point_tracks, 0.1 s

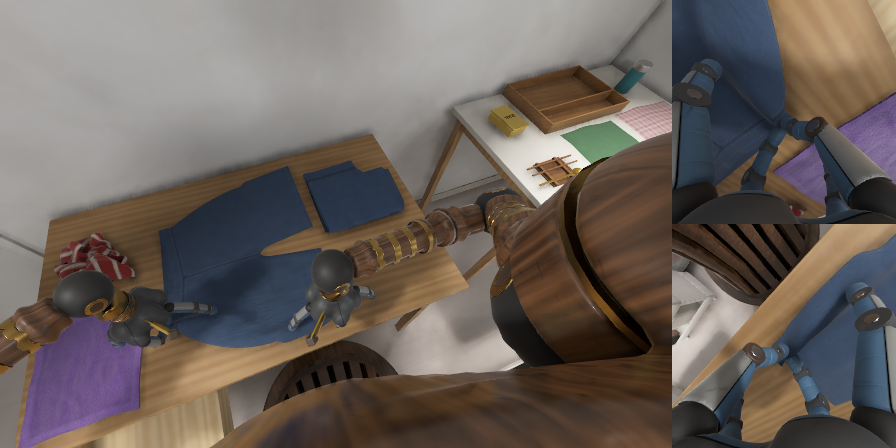R -7 236 776, 0 52 85, -36 -80 49, 0, tips 0 -3 177, 116 0 177, 0 16 177, -116 0 177. L -440 267 743, 0 51 86, 35 80 -48, 0, tips 0 7 178, 115 0 177, 0 -11 178, -116 0 177. Base. Head -21 59. Camera 1595, 0 -51 -86
0: (332.2, 296.3, 0.674)
1: (333.8, 313.2, 0.772)
2: (331.2, 306.2, 0.781)
3: (0.000, -0.003, 0.177)
4: (0.116, 0.000, 0.177)
5: (0.000, 0.016, 0.177)
6: (-0.116, 0.000, 0.177)
10: (139.1, 314.4, 0.640)
11: (166.6, 329.0, 0.739)
12: (166.0, 321.5, 0.748)
13: (0.000, 0.007, 0.178)
14: (0.115, 0.000, 0.177)
15: (0.000, -0.011, 0.178)
16: (-0.116, 0.000, 0.177)
base: (0.000, 0.000, 0.000)
head: (-0.362, 1.033)

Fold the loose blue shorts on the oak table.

0: (328.3, 285.0, 0.669)
1: (331.3, 305.0, 0.764)
2: (328.7, 298.2, 0.774)
3: (0.000, 0.028, 0.151)
5: (0.000, -0.029, 0.138)
10: (136.4, 310.8, 0.634)
11: (164.4, 326.0, 0.733)
12: (163.9, 318.5, 0.742)
13: (0.000, -0.027, 0.151)
14: (0.116, 0.000, 0.177)
15: (0.000, 0.035, 0.135)
